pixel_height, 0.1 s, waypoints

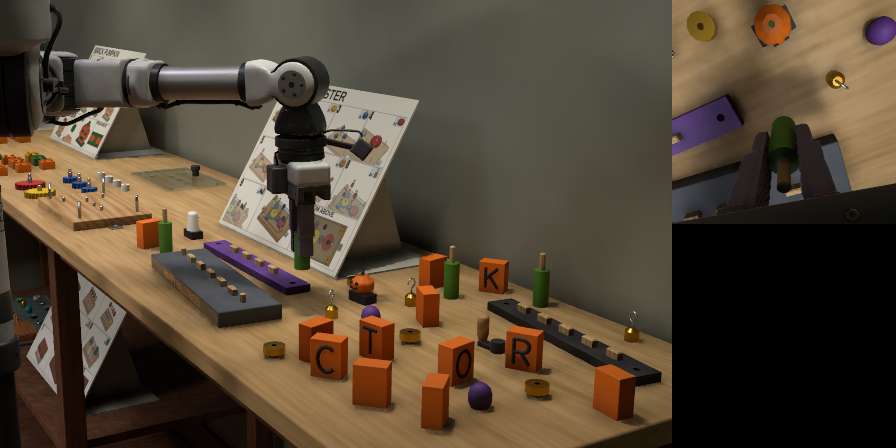R -46 347 1330, 1 100 0, 34 0 -94, 20. Base. Camera 434, 0 23 97, 100 0 0

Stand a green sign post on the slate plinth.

R301233104500500501480 B499500500
